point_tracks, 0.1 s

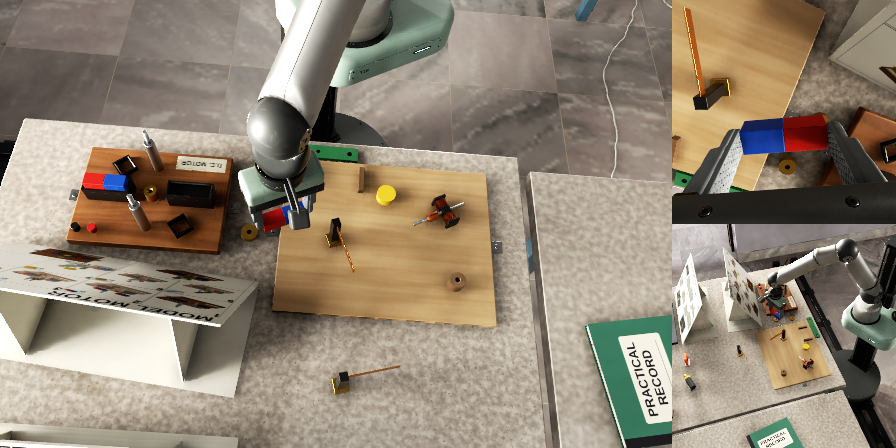R -81 -18 885, -6 44 90, -92 32 -22, 70. Base. Camera 923, 6 -44 -90
0: (280.6, 171.3, 0.777)
1: (309.3, 202.2, 0.895)
2: (254.8, 220.7, 0.875)
base: (0.000, 0.000, 0.000)

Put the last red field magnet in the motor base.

0: (281.3, 170.4, 0.776)
1: (306.9, 202.6, 0.893)
2: (258.4, 219.0, 0.875)
base: (0.005, 0.010, -0.111)
